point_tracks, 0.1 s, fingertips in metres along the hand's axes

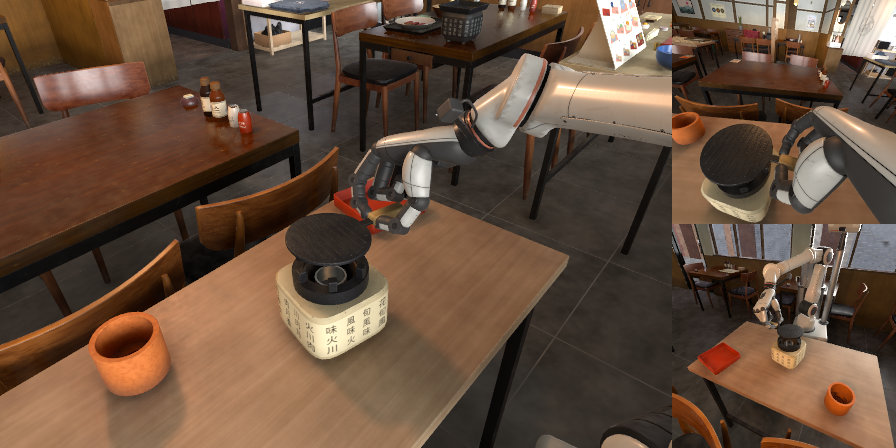R 58 0 730, -38 87 31, -53 -48 70, 5, tips 25 46 155, 30 82 157, 9 64 89, -14 62 80, -31 60 73. Camera 585, -3 -82 -57
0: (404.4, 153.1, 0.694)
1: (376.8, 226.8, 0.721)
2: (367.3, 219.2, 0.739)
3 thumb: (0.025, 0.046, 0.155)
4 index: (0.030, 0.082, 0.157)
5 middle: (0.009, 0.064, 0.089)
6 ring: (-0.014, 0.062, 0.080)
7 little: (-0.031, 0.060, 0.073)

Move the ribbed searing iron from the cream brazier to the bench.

0: (406.2, 145.9, 0.687)
1: (376.0, 219.4, 0.716)
2: (368.5, 213.3, 0.730)
3 thumb: (0.028, 0.066, 0.145)
4 index: (0.030, 0.064, 0.146)
6 ring: (-0.014, 0.062, 0.079)
